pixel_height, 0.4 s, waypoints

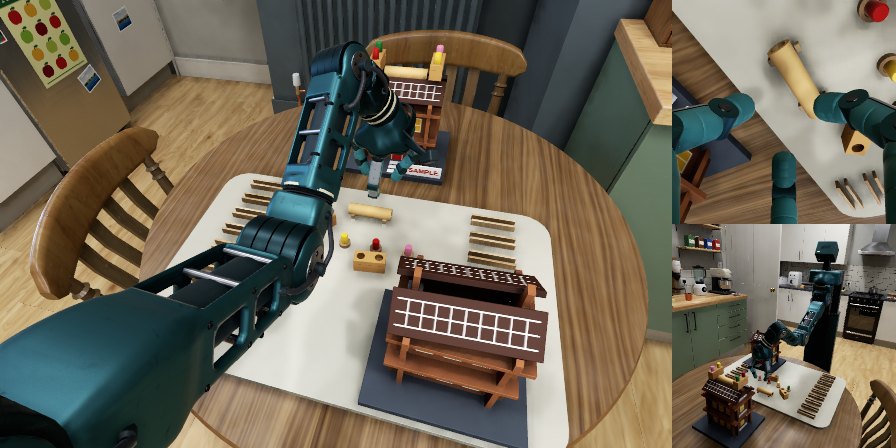R 54 477 548, -4 99 13, -97 -1 -22, 46, tips 0 -31 152, 27 16 153, -27 16 152. Base. Camera 588, -4 74 68, 100 5 0

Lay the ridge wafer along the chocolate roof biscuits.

R370193064498499491499t500500500i500500500m500500500 B500500500
